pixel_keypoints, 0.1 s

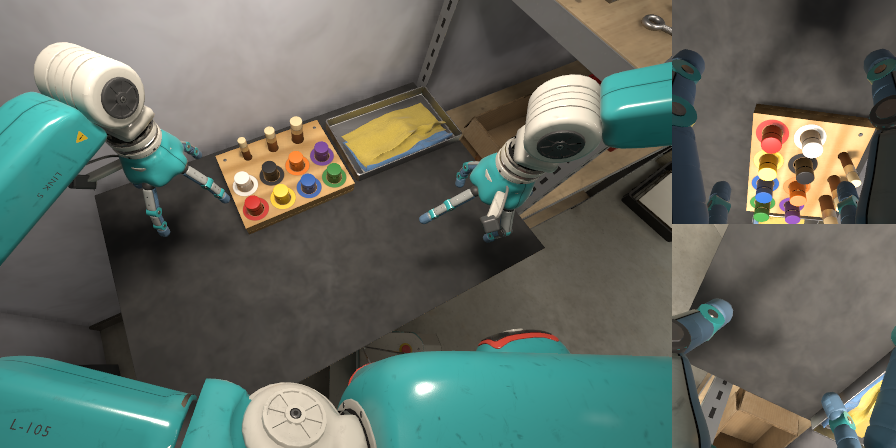R 235 -27 537, -4 40 92, -28 -88 37, 92, tips 0 -53 123, 96 0 108, 0 52 123, -96 0 109. L -255 -56 520, -3 40 92, -98 -17 4, 126, tips 0 73 123, 73 0 123, 0 -73 123, -73 0 123. Base. Camera 642, 4 -40 -91

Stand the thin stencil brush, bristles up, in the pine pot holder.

R675416501653521499621432502t500500500i500500500m500500500r499500499 L306381497302438498387460498t500500500m500500500r500500500 B500500500
